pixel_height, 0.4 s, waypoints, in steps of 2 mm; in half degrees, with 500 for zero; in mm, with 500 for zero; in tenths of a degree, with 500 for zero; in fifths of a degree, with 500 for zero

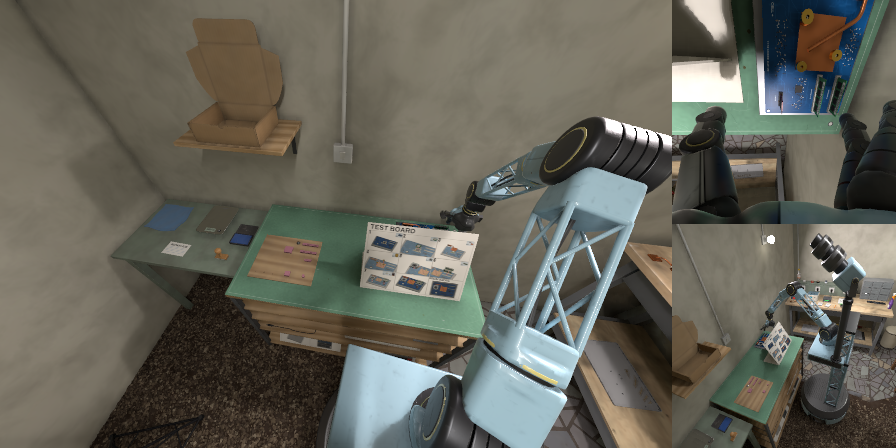R 541 811 660, 2 100 9, 15 -9 98, 152, tips 0 -92 176, 30 124 157, 0 90 179, -30 124 157. Base. Head 15 48. Camera 1742, 0 74 67, 100 0 0

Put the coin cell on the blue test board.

R439232466500499501479t500515500i500499501m500485500r500500500 B500500501
